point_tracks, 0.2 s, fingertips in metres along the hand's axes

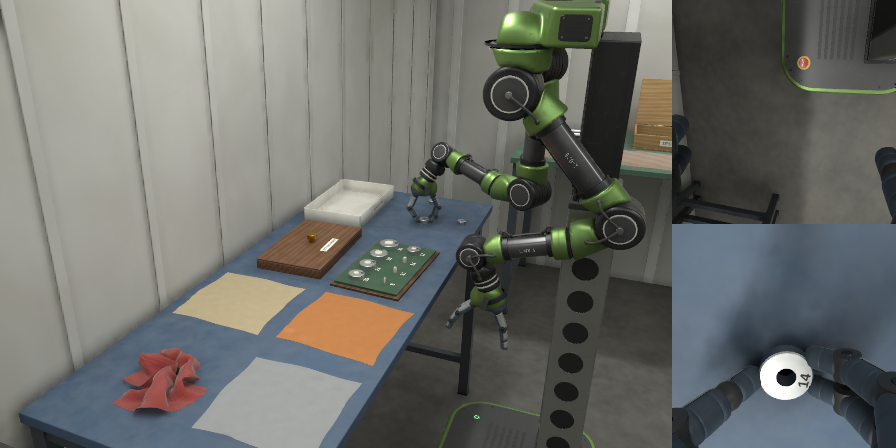R 310 -21 2195, 5 93 38, 99 -8 6, 29, tips 0 -23 145, 12 23 146, -12 23 146. L 371 286 1639, -14 86 49, 87 35 -36, 126, tips 0 75 145, 12 -74 147, -12 -74 147. Base. Camera 1690, -1 -93 -38
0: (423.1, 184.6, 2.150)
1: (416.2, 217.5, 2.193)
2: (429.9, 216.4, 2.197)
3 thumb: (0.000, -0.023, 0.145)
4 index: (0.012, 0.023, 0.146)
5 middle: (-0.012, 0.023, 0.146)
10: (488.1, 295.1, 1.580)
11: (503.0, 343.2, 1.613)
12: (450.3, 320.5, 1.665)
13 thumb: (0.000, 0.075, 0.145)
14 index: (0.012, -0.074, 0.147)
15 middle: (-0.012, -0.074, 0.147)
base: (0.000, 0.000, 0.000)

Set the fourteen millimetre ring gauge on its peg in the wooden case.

0: (423.5, 175.4, 2.137)
1: (418.6, 208.4, 2.181)
2: (428.2, 207.7, 2.183)
3 thumb: (0.000, -0.012, 0.141)
4 index: (0.012, 0.013, 0.143)
5 middle: (-0.012, 0.013, 0.143)
